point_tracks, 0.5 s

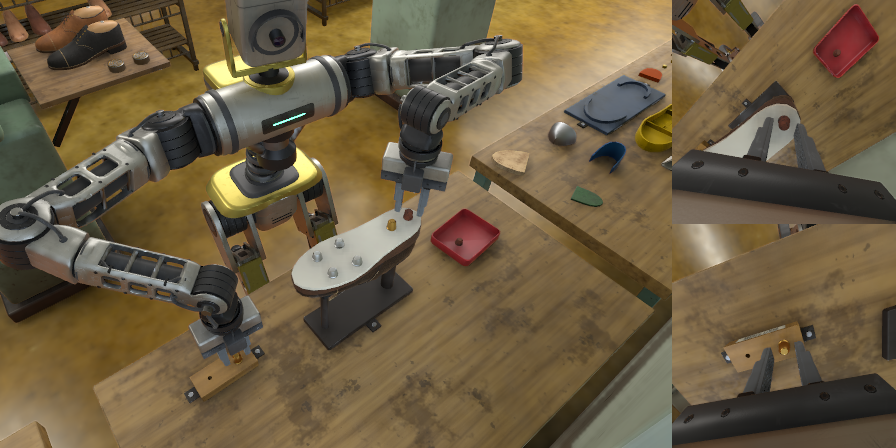R -187 239 879, 0 67 74, 84 -40 37, 30. L 136 -33 874, 0 67 74, 96 22 -20, 30. Base. Camera 862, 1 -67 -74
0: (223.3, 318.2, 0.790)
1: (221.8, 358.7, 0.870)
2: (246.6, 345.0, 0.888)
10: (417.2, 154.6, 0.785)
11: (422.2, 208.2, 0.869)
12: (395.4, 202.4, 0.879)
base: (0.000, 0.000, 0.000)

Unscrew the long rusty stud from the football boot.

0: (224.9, 322.4, 0.800)
1: (223.4, 362.0, 0.880)
2: (247.9, 348.5, 0.898)
10: (416.1, 161.6, 0.796)
11: (420.6, 215.3, 0.878)
12: (395.3, 206.7, 0.892)
